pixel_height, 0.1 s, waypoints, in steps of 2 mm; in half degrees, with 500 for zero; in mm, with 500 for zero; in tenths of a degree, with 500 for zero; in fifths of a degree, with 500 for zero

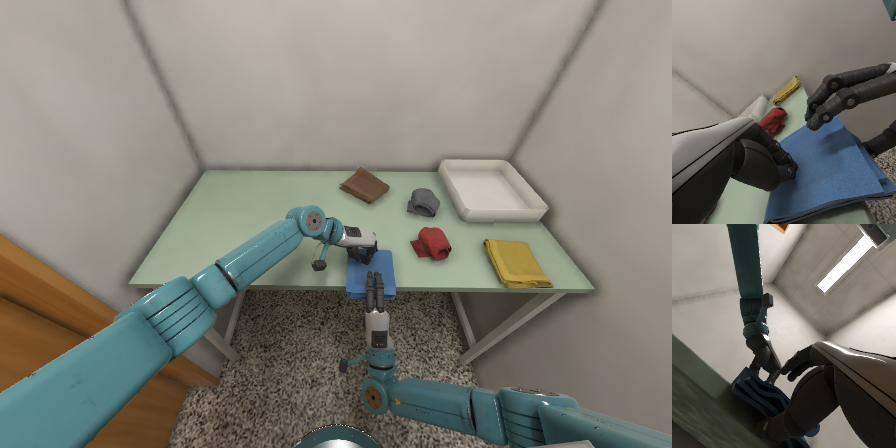R 86 540 304, 1 6 100, 0 -100 6, 70, tips 15 4 124, 21 89 126, 4 89 125. L 78 534 382, 21 98 5, -95 22 -24, 0, tips 15 -44 123, 21 -48 125, 7 -48 124. Base. Head -5 46. Camera 1365, 0 72 69, 100 0 0

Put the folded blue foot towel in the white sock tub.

R370285417500500500499t500501500i500500500m500500500 L364259416500500501500t504472486i497521490m498508495 B499500500 E501500
